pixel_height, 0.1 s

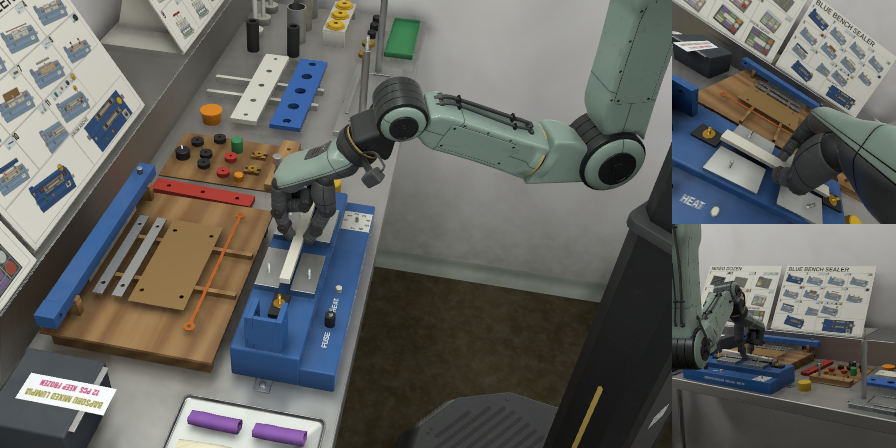R -24 759 872, -5 100 -8, -97 -3 24, 2, tips 20 41 148, 21 70 150, 8 54 76, -14 52 67. Base. Camera 855, 3 65 76, 100 -4 0

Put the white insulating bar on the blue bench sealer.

R298234092505502499498t502518494i503483493m500499501r500500500 B500500500
